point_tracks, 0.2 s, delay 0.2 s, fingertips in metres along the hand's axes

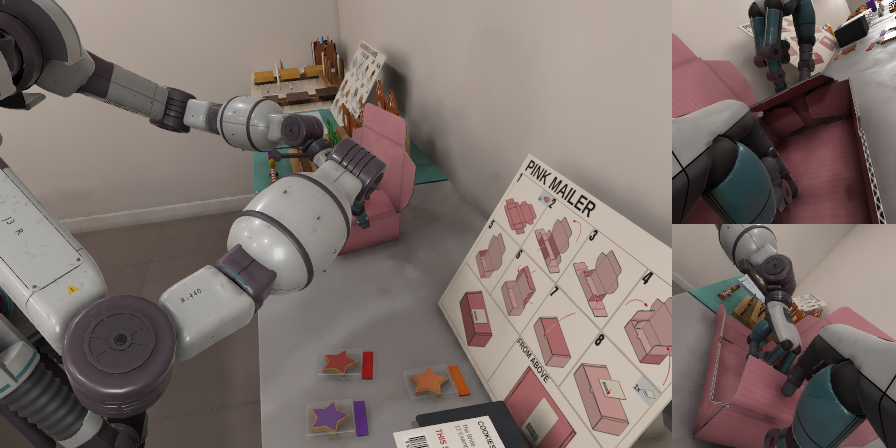R 53 -31 1107, 25 62 74, -9 -75 66, 26, tips 21 26 153, 22 89 155, 9 54 93. L 39 -20 1263, 29 94 19, -64 4 77, 0, tips 30 -54 100, 28 -49 148, 9 -54 93. Base. Camera 571, -9 -89 -45
0: (347.0, 167.7, 1.018)
1: (362.0, 216.3, 1.092)
2: (359.3, 200.2, 1.122)
3 thumb: (0.021, 0.026, 0.153)
4 index: (0.022, 0.089, 0.155)
5 middle: (0.009, 0.054, 0.093)
10: (337.0, 165.9, 1.241)
11: (348.6, 214.8, 1.271)
12: (354.2, 214.4, 1.256)
13 thumb: (0.030, -0.054, 0.100)
14 index: (0.028, -0.049, 0.148)
15 middle: (0.009, -0.054, 0.093)
base: (0.000, 0.000, 0.000)

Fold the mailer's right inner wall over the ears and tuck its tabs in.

0: (347.2, 173.3, 1.041)
1: (361.7, 221.7, 1.112)
2: (358.3, 206.0, 1.144)
4 index: (0.021, 0.091, 0.155)
10: (337.7, 172.4, 1.248)
11: (349.2, 220.8, 1.280)
12: (354.8, 220.5, 1.264)
13 thumb: (0.030, -0.055, 0.100)
14 index: (0.026, -0.052, 0.150)
